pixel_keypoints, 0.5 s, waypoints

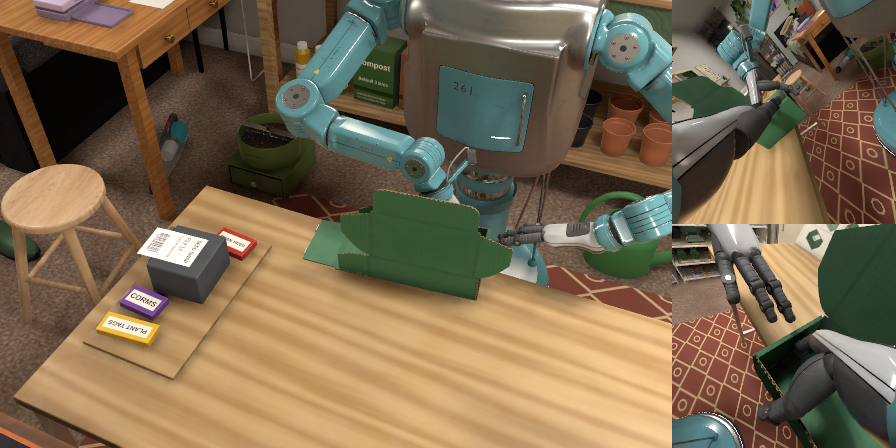R 268 42 1380, 39 39 83, 17 86 -48, 71, tips 16 3 124, 19 88 126, 6 89 124. L 400 80 1307, -17 68 71, 94 32 -9, 29, tips 55 -104 74, 27 -143 96, 4 -154 102. Base. Camera 1728, -2 -73 -68

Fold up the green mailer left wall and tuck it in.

R616497503625500504637563503t499501500i502503500m498500501 L691460458700538450676533458t499500500i500500500m500501500 B500500500
